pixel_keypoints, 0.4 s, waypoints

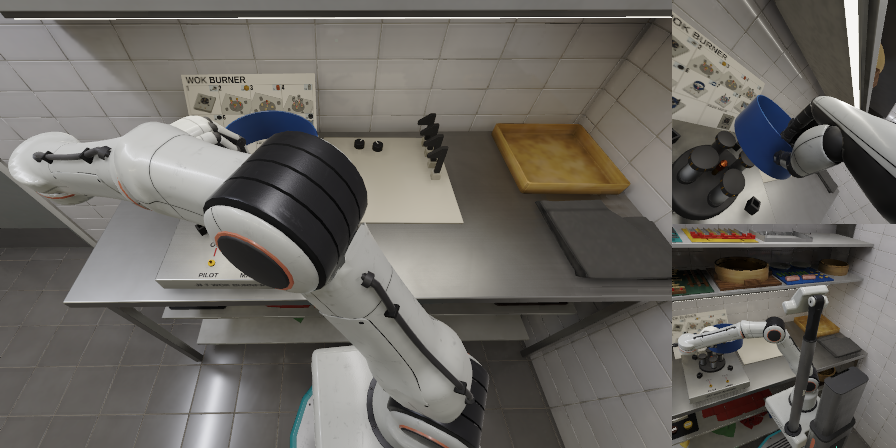R -242 -129 662, 40 29 87, 50 -87 6, 0, tips 22 56 176, 29 78 178, 6 78 178, -17 86 173, -39 75 155. Base. Camera 711, 0 -61 -80

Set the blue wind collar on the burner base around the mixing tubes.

R300397494352436496355429495t503531487i499480492m500491495r500495498l500500500 B500500500
